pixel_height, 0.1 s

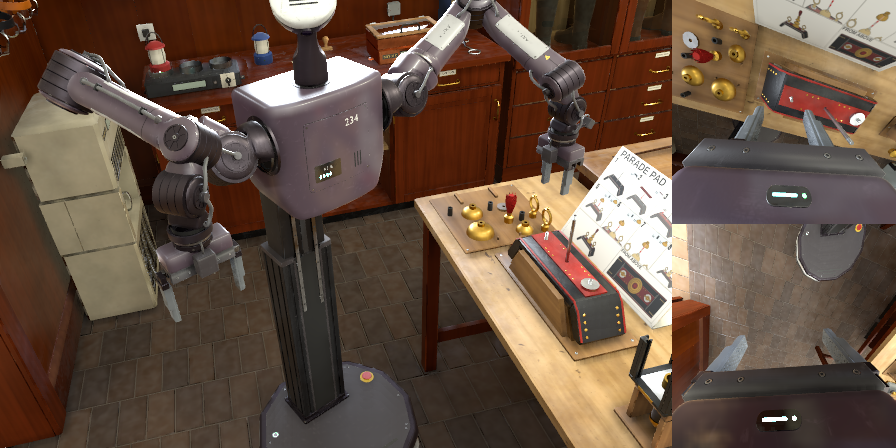R -266 653 753, 0 100 0, 81 0 59, 110. L 499 802 1286, 0 100 -1, 43 -1 -90, 57. Base. Camera 1061, -4 57 82, 100 7 0

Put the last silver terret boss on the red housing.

R207296408500500500500 L545177248501493500500 B500500500
